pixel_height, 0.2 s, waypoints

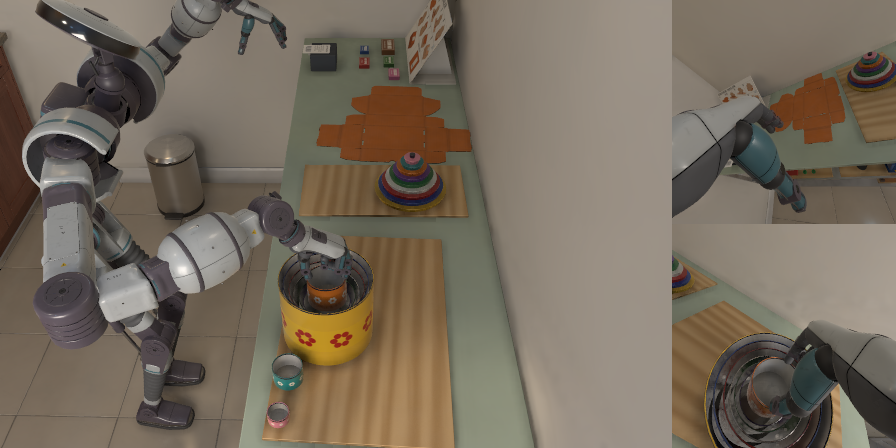R -47 1152 1130, 1 100 7, 100 -1 0, 45, tips 20 13 153, 21 101 155, 9 56 78. L -269 1003 2047, 0 100 0, -95 0 -33, 119, tips 21 14 152, 30 -130 154, 6 -130 154. Base. Camera 1373, -1 66 75, 100 2 0

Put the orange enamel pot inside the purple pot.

R326276208501500500485t503530496i503471496m500500500 L261045370
